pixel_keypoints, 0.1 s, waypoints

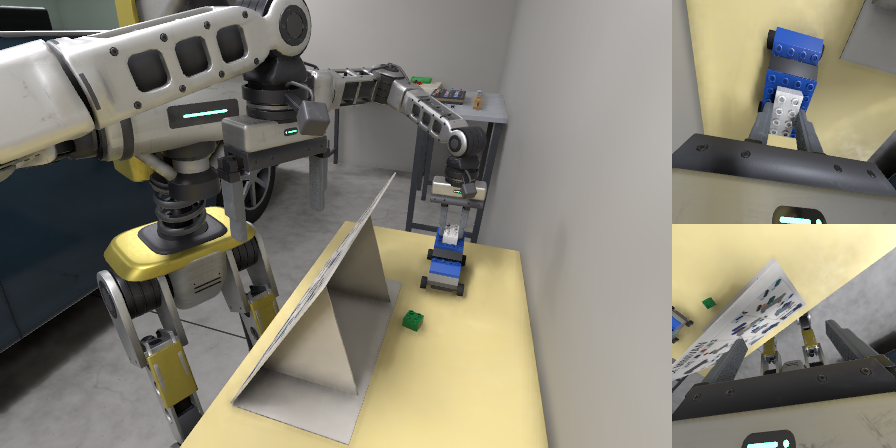R -68 -12 484, -2 89 45, -70 31 -64, 110. L 266 16 905, -2 89 45, -95 -16 28, 31. Base. Camera 532, 3 -89 -45

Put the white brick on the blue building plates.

R443339501485464501402510501 L621444509604513507621517511 B500500500
